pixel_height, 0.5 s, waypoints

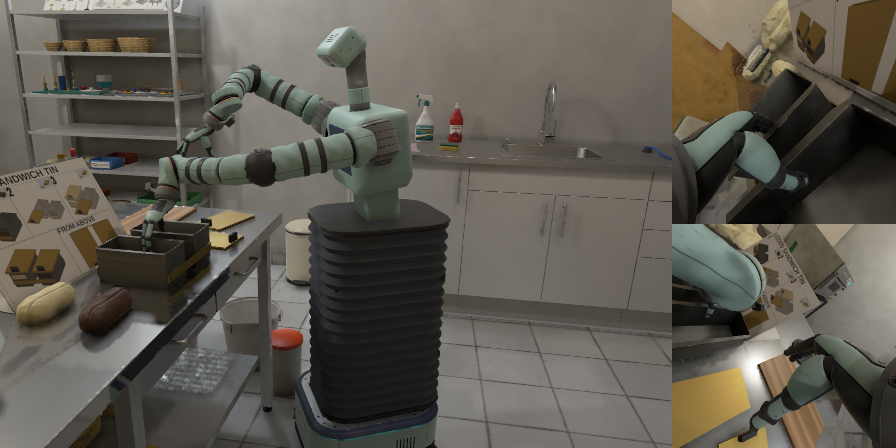R -408 297 1572, 0 100 0, -96 0 -28, 81, tips 13 -10 103, 18 89 104, 3 90 105. L -466 468 1327, 0 100 0, 20 0 98, 61, tips 13 -8 105, 18 -85 105, 4 -79 105. Base. Camera 538, 0 29 96, 100 -2 0

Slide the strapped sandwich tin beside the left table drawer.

R196161241 L155242070500500500478t503461489i500526500m500517498 B500500500
